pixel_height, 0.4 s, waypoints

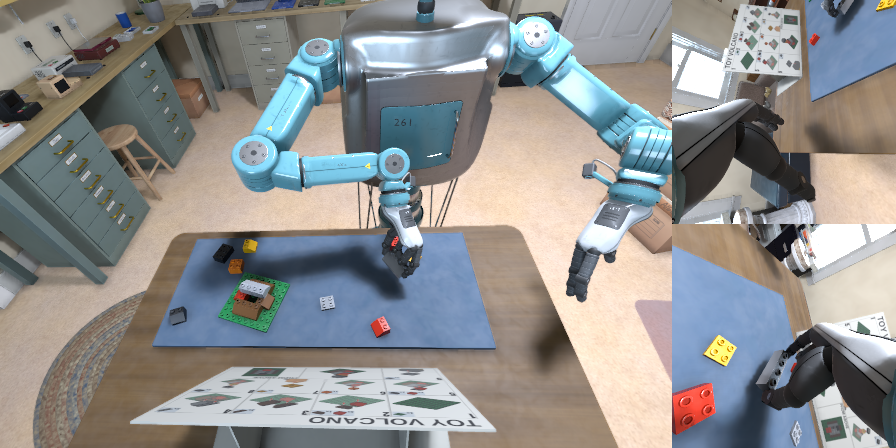R 84 618 440, -30 94 -16, 49 0 -87, 39, tips 15 10 124, 15 84 125, 7 45 63. L 420 529 327, 20 94 -28, 81 0 58, 96, tips 15 12 123, 21 -106 124, 4 -106 125. Base. Camera 685, -6 73 68, 100 9 0

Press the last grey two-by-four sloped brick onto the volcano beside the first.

R334270083500467500484t501514499i501486499m500500500 L592273156 B500500500
